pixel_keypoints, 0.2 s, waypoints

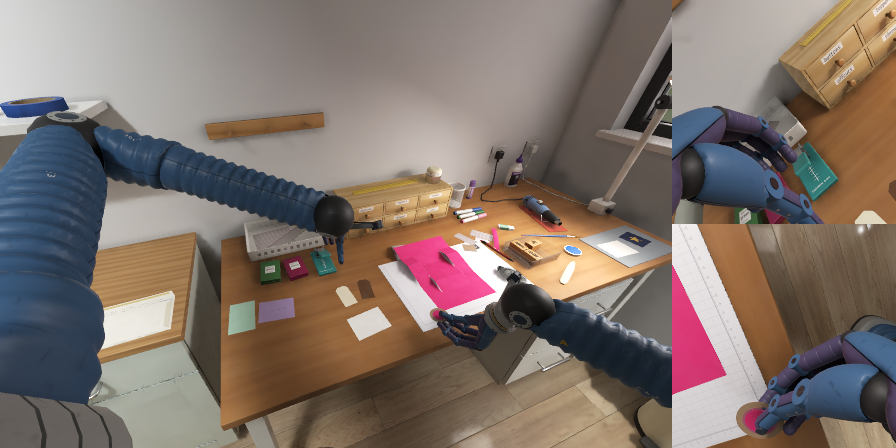R 292 251 728, -58 4 81, 37 91 21, 1, tips 15 32 144, 23 47 142, 6 48 142, -11 43 138. L 5 72 773, 9 73 68, 23 65 -73, 60, tips 15 -4 143, 23 -79 142, 6 -79 142, -10 -79 138. Camera 677, -2 -82 -57

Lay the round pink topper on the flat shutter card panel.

R667632531617623515618628513t500501500i500500499m500501500r500500500 L497489500503550504498524496t500500500i500500500m500500500r500500500
